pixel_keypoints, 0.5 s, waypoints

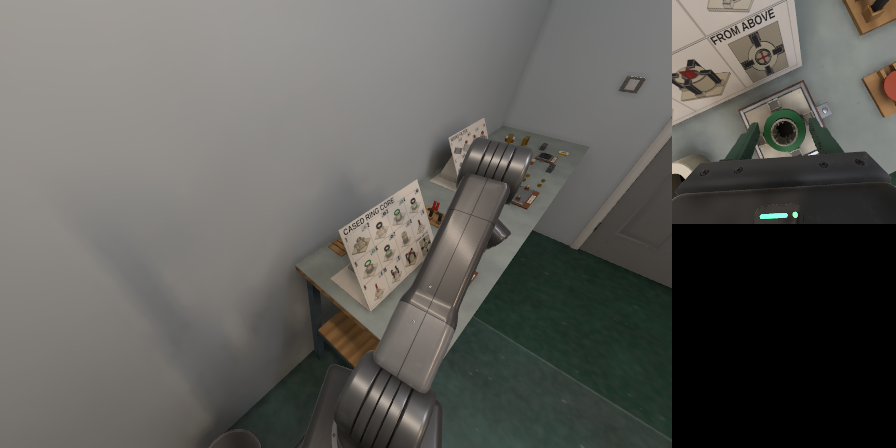R 422 133 980, -16 48 86, 91 -27 32, 71. Base. Camera 790, 0 -77 -64

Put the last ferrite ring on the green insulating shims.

R651526414611533432633521438 B500500500
